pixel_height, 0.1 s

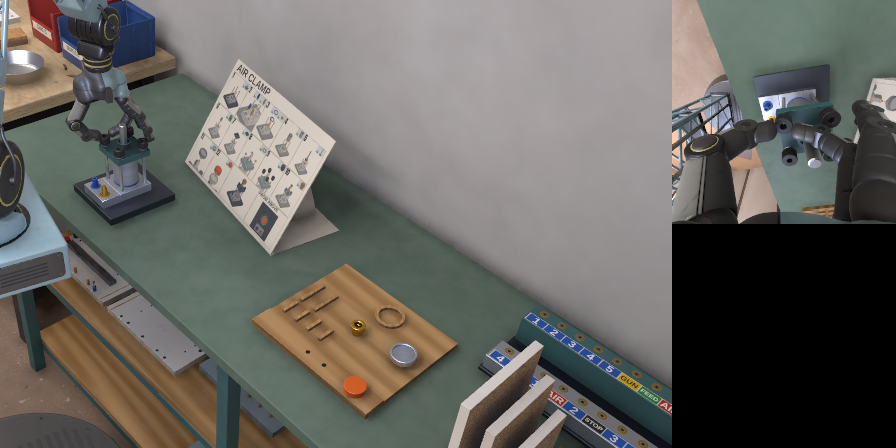R -430 1024 1578, 0 100 0, 86 0 52, 16, tips 0 -21 159, 30 97 176, 0 18 161, -30 95 176. Camera 1187, 6 61 79, 100 -10 0

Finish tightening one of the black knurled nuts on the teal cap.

R104135163501498500485t500503498i500500500m500493497r500500500
